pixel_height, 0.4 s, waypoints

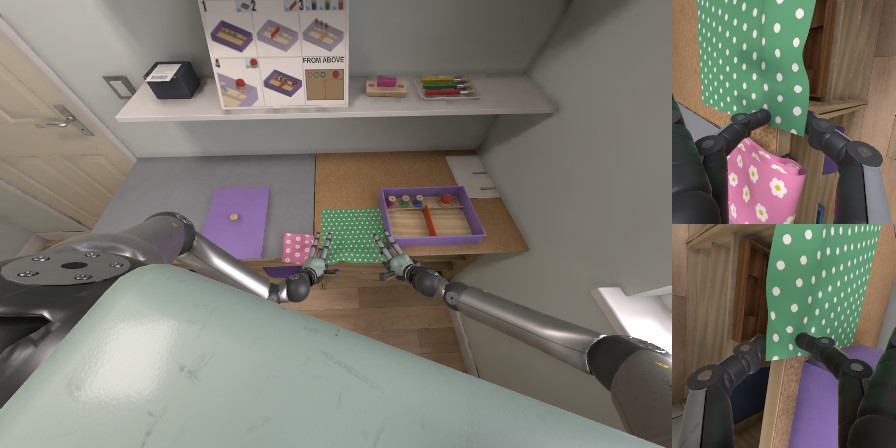R 184 793 353, -37 67 65, -24 -74 63, 22, tips 0 -22 145, 23 100 131, 0 18 147, -23 100 132. L -42 794 347, 31 67 68, 2 71 -71, 24, tips 0 22 145, 23 -98 133, 0 -20 146, -23 -98 133. Base. Head 19 57. Camera 799, 0 84 54, 100 0 0

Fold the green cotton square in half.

R384258006500500500483t500509500i500503497m500491500r500503498 L324260005500500500485t500492500i500496496m500508500r500496496 B500500500
